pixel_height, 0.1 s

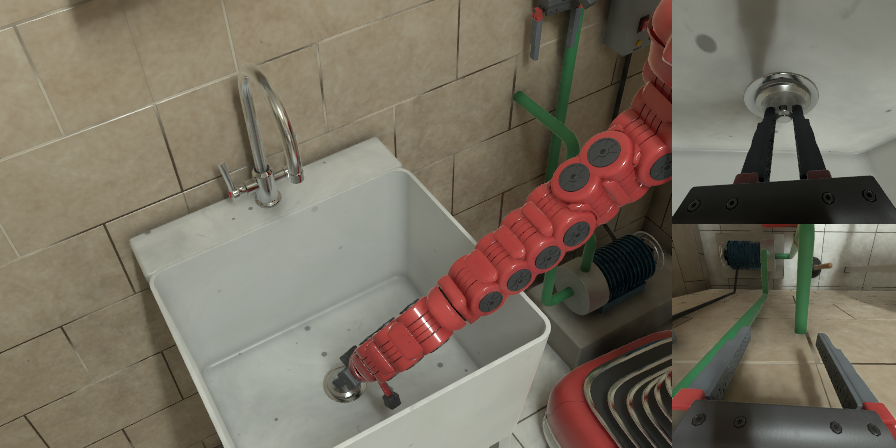R 389 948 1397, 0 100 0, -92 0 -39, 80. L -101 1320 828, -36 86 36, -71 0 -70, 20. Camera 1342, -6 72 69, 100 9 0

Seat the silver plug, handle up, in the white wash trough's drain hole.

R551047394 L343378020500500499519
